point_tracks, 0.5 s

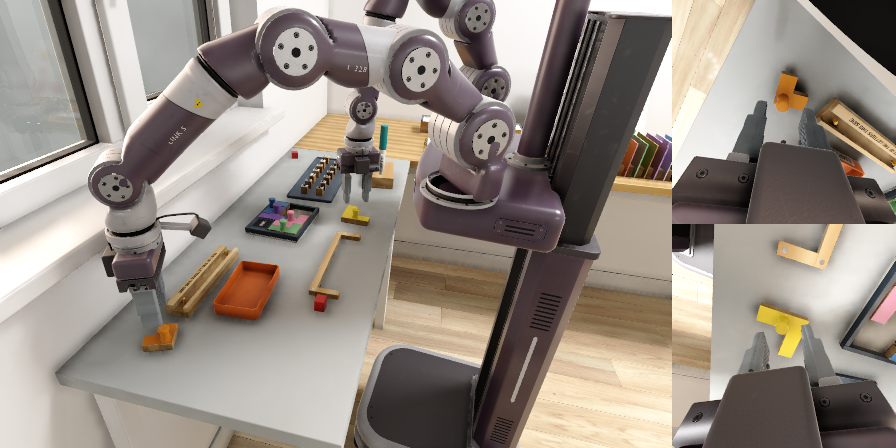R 50 -70 1016, -3 87 49, -97 9 -21, 38. L -285 133 633, -3 87 50, -21 -49 85, 38. Base. Camera 518, 3 -87 -50
0: (357.4, 149.7, 0.957)
1: (366.0, 194.5, 1.022)
2: (343.7, 196.2, 1.010)
10: (136.7, 243.3, 0.573)
11: (156.1, 295.9, 0.658)
12: (149.9, 320.7, 0.608)
base: (0.000, 0.000, 0.000)

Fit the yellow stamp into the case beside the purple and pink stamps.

0: (357.6, 166.2, 0.977)
1: (365.9, 209.1, 1.042)
2: (344.0, 210.9, 1.030)
10: (136.8, 243.3, 0.574)
11: (156.2, 295.8, 0.658)
12: (150.0, 320.6, 0.608)
